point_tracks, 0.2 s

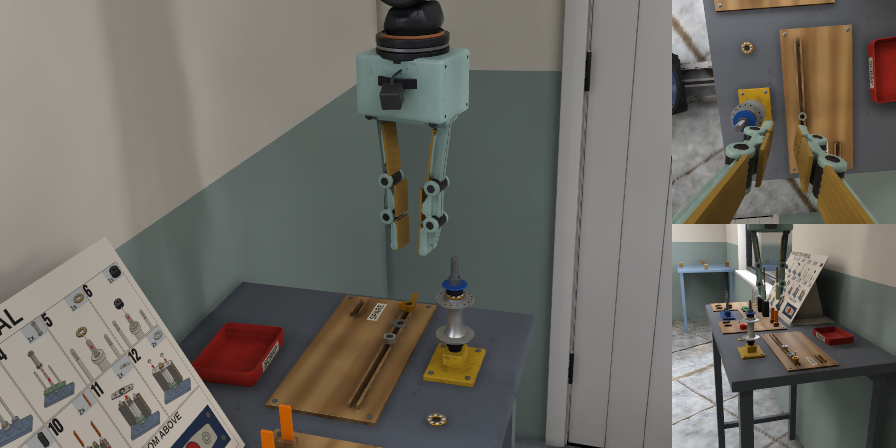R 103 11 1084, 4 92 38, -84 -17 51, 28. Camera 612, -6 -93 -37
0: (412.2, 144.5, 1.039)
1: (429.0, 234.4, 1.072)
2: (396.7, 228.0, 1.097)

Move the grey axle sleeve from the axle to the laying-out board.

0: (440.5, 136.6, 1.011)
1: (457.2, 230.0, 1.041)
2: (426.6, 222.1, 1.071)
